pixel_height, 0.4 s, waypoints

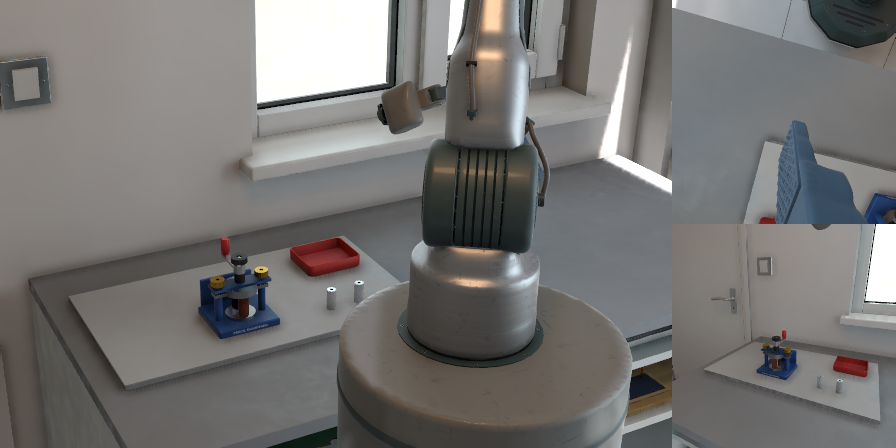R 237 694 1591, 0 100 -1, -90 0 -44, 90. Base. Camera 977, 1 43 90, 100 -1 0

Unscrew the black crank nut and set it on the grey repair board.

R482192284500500500500 B525502517
